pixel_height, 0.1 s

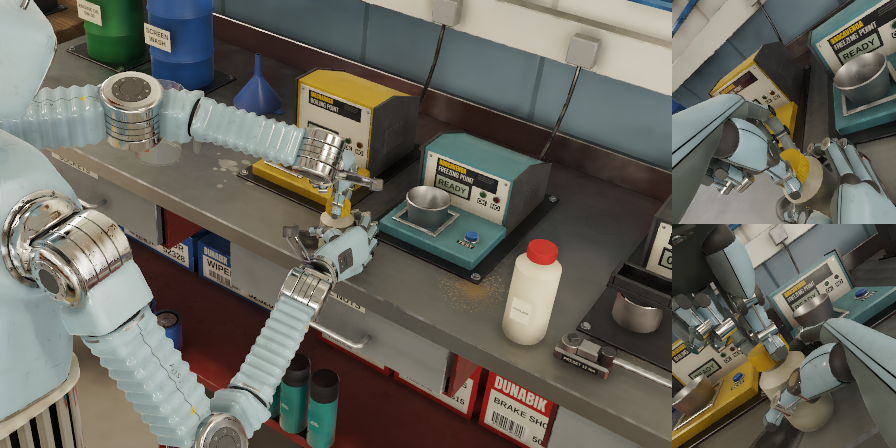R 42 898 1295, -51 29 81, 84 -2 53, 56, tips 15 56 128, 25 127 127, 7 129 128, -11 131 122, -27 126 106. L 55 843 1291, -1 100 0, -17 0 -99, 36, tips 16 -63 127, 26 -116 127, 6 -116 128, -10 -65 57, -22 -62 51. Camera 950, 3 57 82, 100 -6 0

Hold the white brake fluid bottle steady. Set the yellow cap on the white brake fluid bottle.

R329226051500500500485t500515499i499486499m500491499r500496500l500498500 L338202106500500500485t501484497i498512498m500512497r500500500l501499499
